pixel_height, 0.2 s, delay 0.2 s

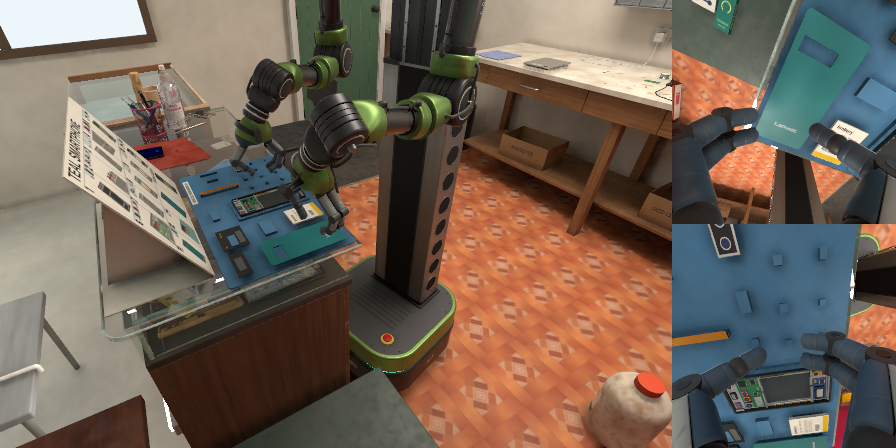R -208 465 875, 4 100 2, 89 -4 45, 32, tips 0 -26 130, 12 24 130, -12 23 131. L -54 444 610, 0 100 0, -76 1 65, 49, tips 0 34 131, 12 -33 132, -12 -33 132. Base. Camera 501, -2 59 81, 100 3 0

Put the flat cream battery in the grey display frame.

R263153034498507504499t500501500i500500500m500500500 L304203054500532500501t500501500i500500500m500500500 B500500500
